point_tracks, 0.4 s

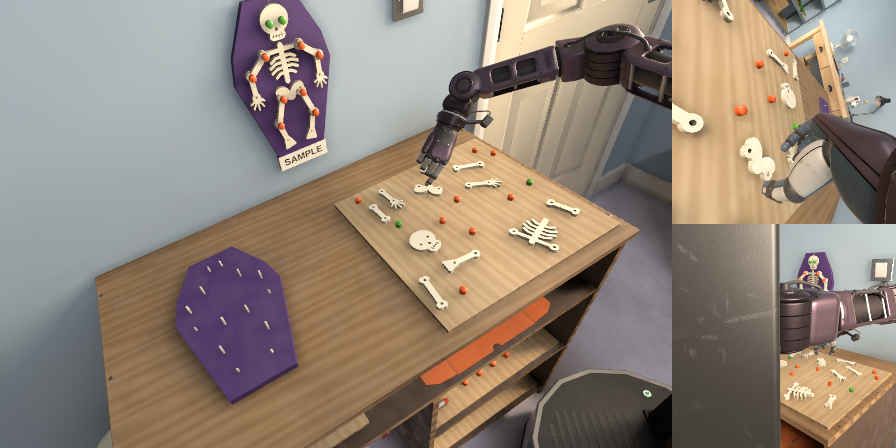R 223 -117 924, -23 60 76, -33 69 -64, 27, tips 12 12 105, 13 66 105, 5 37 62, -8 34 55, -18 33 50. Base. Camera 640, -13 -71 -69
0: (452.2, 134.5, 0.832)
1: (430.7, 167.9, 0.939)
2: (427.4, 179.9, 0.909)
3: (0.012, 0.012, 0.105)
4: (0.013, 0.066, 0.105)
5: (0.005, 0.037, 0.062)
6: (-0.008, 0.034, 0.055)
7: (-0.018, 0.033, 0.050)
base: (0.000, 0.000, 0.000)

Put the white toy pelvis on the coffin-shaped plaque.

0: (451.1, 139.8, 0.839)
1: (429.8, 172.4, 0.945)
2: (426.5, 184.5, 0.915)
4: (0.013, 0.067, 0.105)
5: (0.005, 0.037, 0.063)
6: (-0.009, 0.034, 0.056)
7: (-0.017, 0.033, 0.050)
